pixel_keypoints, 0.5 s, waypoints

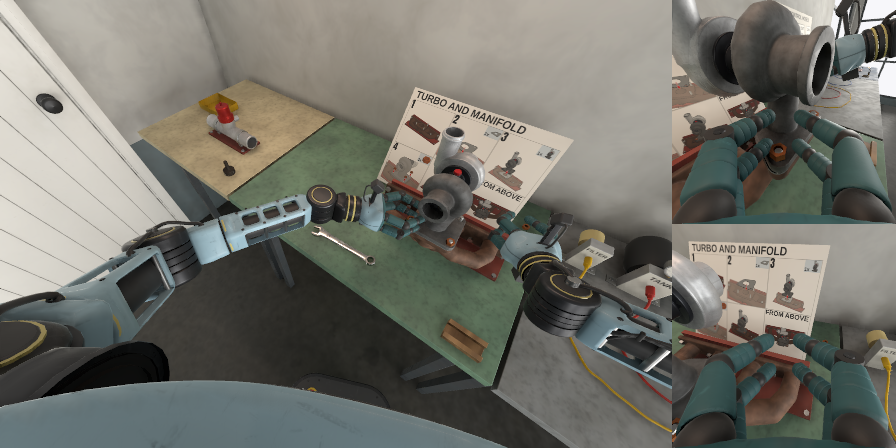R 381 4 530, 32 -49 82, 94 28 -20, 18, tips 19 -18 131, 19 17 131, -19 17 131, -19 -17 131. L 184 -17 576, 99 12 9, -5 81 -58, 18, tips 19 18 131, 19 -17 131, -19 -20 132, -19 17 131. Base. Head 11 54. Camera 633, 0 -58 -81

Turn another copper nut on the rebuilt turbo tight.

R696552499667497501689506498i500501500m500500500r500499500 L521468520572488520570469519i500499500m500503499r500500500 B500500500
